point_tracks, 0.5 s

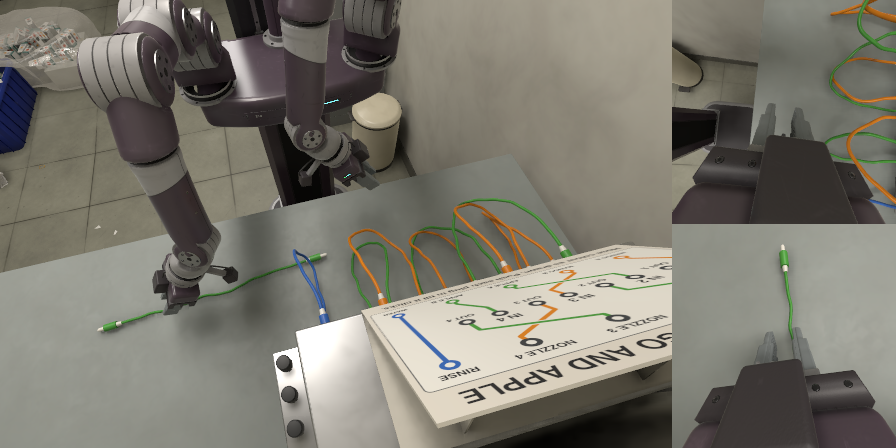R -350 165 742, -51 59 63, -36 -81 47, 25. L 77 -105 799, 59 30 75, 18 85 -49, 25. Base. Camera 1625, -4 -49 -87
0: (182.5, 273.0, 0.667)
1: (170.6, 311.3, 0.732)
2: (167.7, 291.7, 0.753)
10: (338.2, 153.3, 0.710)
11: (371.4, 184.9, 0.788)
12: (366.8, 169.2, 0.810)
base: (0.000, 0.000, 0.000)

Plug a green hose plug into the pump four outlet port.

0: (180.5, 273.9, 0.668)
1: (169.0, 312.1, 0.733)
2: (166.2, 292.5, 0.754)
10: (336.0, 153.7, 0.709)
11: (369.5, 185.2, 0.788)
12: (365.0, 169.5, 0.810)
base: (0.002, -0.097, -0.003)
